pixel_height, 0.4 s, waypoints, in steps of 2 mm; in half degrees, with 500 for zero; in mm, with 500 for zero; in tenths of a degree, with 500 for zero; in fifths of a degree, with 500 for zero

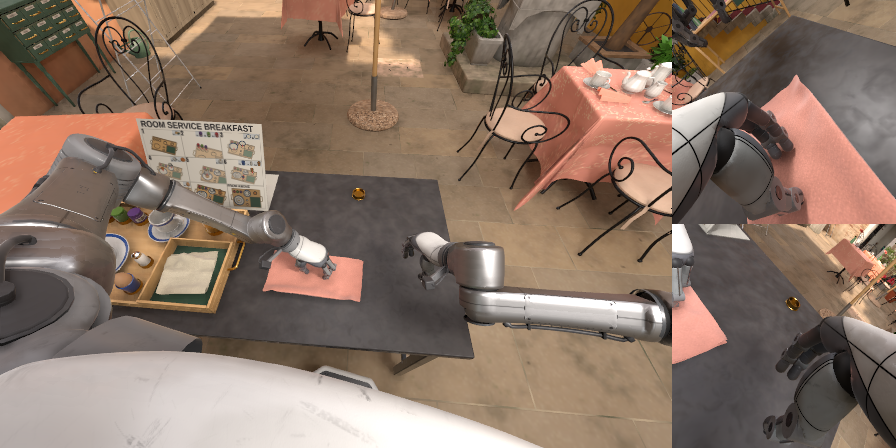R 209 623 311, 0 100 1, -29 -1 96, 51, tips 13 17 134, 26 84 135, 7 85 135, -11 43 72. L -64 738 341, 1 100 -1, -99 1 13, 42, tips 14 -22 134, 25 -80 135, 7 -80 135, -11 -44 71. Base. Head 14 54. Camera 1575, 0 81 58, 100 0 0

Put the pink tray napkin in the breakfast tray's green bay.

R414264475t500500500m500499500r500500500 L315272416500500500494t500495500i500505500m500504500r500501499 B500500500
